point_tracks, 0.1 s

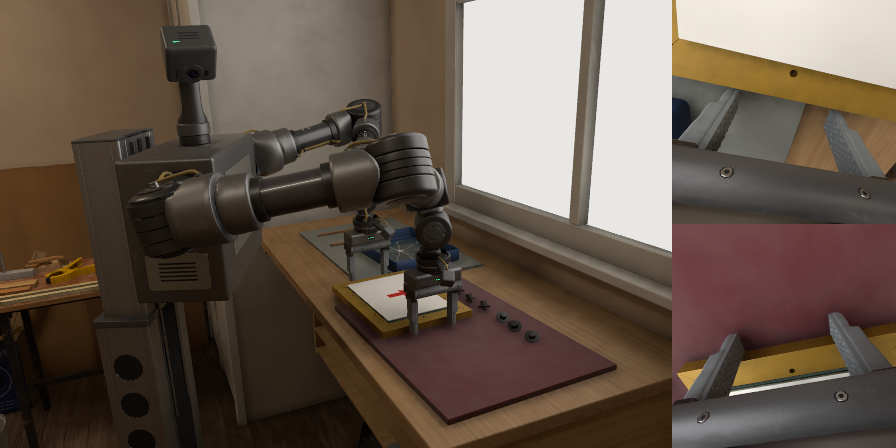R 202 206 1126, 5 96 28, -92 15 -35, 80. L 84 131 1402, 5 96 28, -92 15 -35, 80. Base. Camera 556, -5 -96 -28
0: (431.7, 268.0, 1.093)
1: (452.1, 316.6, 1.144)
2: (410.8, 327.1, 1.109)
10: (365.7, 229.3, 1.369)
11: (349.8, 277.1, 1.385)
12: (384.6, 269.9, 1.420)
base: (0.000, 0.000, 0.000)

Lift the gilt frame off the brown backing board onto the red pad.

0: (431.7, 268.7, 1.093)
1: (452.1, 317.2, 1.144)
2: (410.8, 327.8, 1.109)
10: (365.5, 229.8, 1.370)
11: (349.7, 277.6, 1.386)
12: (384.5, 270.4, 1.421)
